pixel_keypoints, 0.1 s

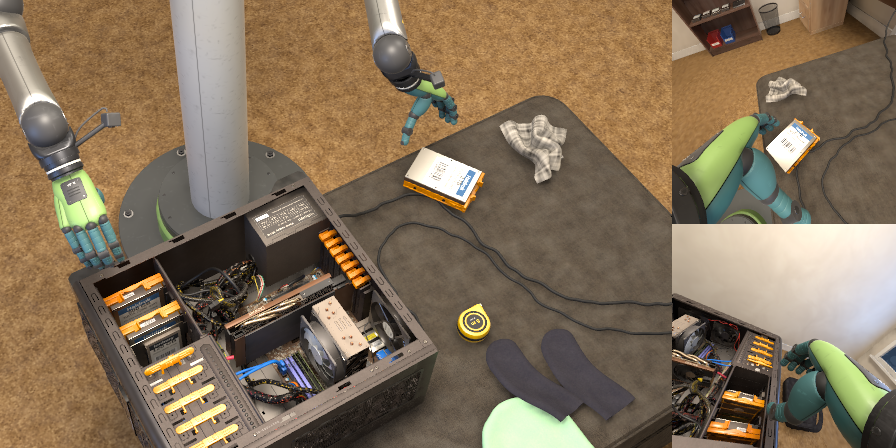R -375 33 1661, 23 69 69, 34 60 -72, 60, tips 15 9 124, 21 84 126, 4 84 125, -12 85 122, -28 87 109. L 191 -188 2044, -1 85 53, -72 36 -59, 96, tips 15 25 115, 21 -119 116, 4 -119 118, -13 -119 114, -29 -116 93. Camera 2211, 5 -57 -82

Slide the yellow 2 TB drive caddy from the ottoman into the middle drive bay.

R260454503277510503290555502t500500500i500500500m500500500r500500500l500501500 L597291510579383515612348514t500500500i500500500m500500500r500500500l500500500
